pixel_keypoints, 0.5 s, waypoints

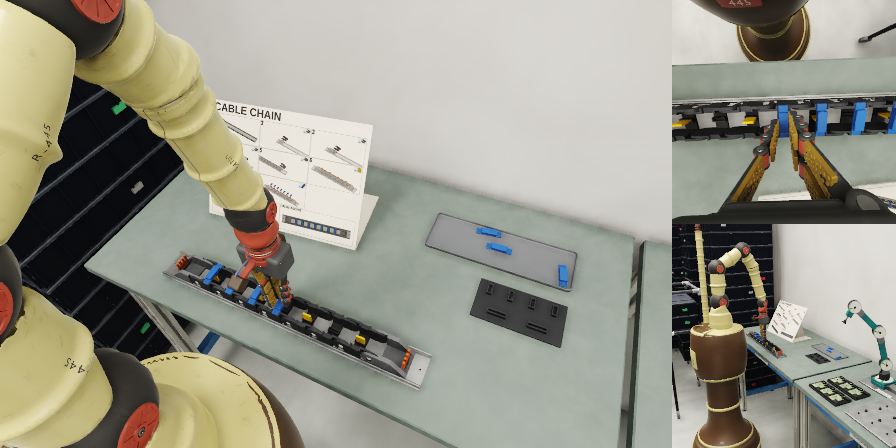R -118 154 894, 8 65 76, -89 -29 34, 15. Base. Camera 824, -8 -66 -75

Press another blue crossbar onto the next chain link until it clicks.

R433558500454614497434601503
